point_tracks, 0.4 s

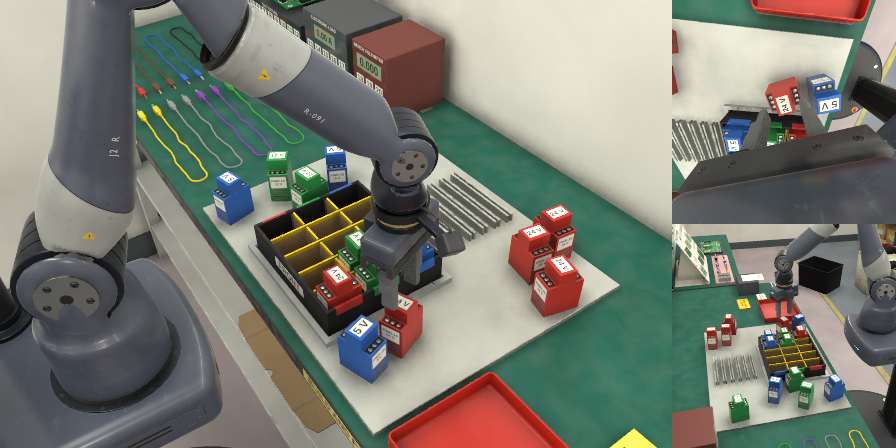R 86 84 869, 7 75 66, -59 56 -58, 43. Base. Camera 756, -7 -76 -65
0: (399.7, 217.4, 0.790)
1: (412.5, 271.8, 0.887)
2: (386.9, 301.3, 0.851)
base: (0.000, 0.000, 0.000)

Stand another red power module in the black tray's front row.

0: (399.0, 228.5, 0.801)
1: (411.7, 281.0, 0.898)
2: (386.4, 310.6, 0.862)
